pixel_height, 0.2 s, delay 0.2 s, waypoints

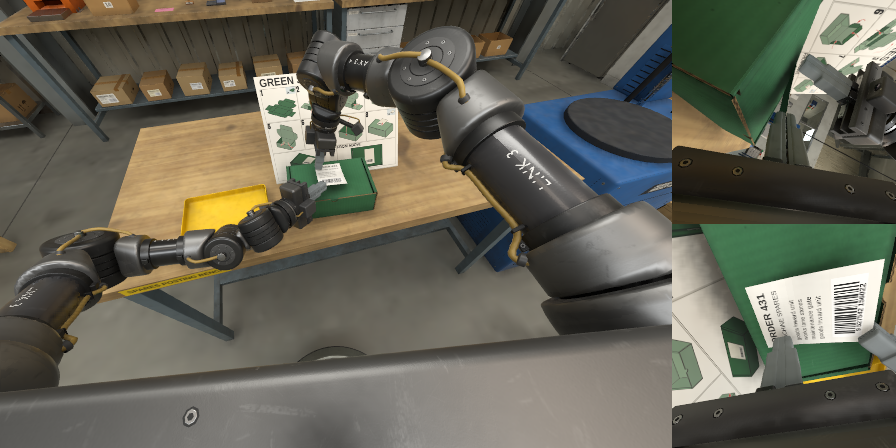R -50 461 533, -17 98 -3, 18 0 -98, 0. L -39 458 441, 57 20 80, -6 -96 28, 0. Base. Head -5 55. Camera 562, 0 82 57, 100 0 0

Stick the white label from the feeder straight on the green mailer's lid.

R318167089500500499500 L321186102500500501501 B500500500
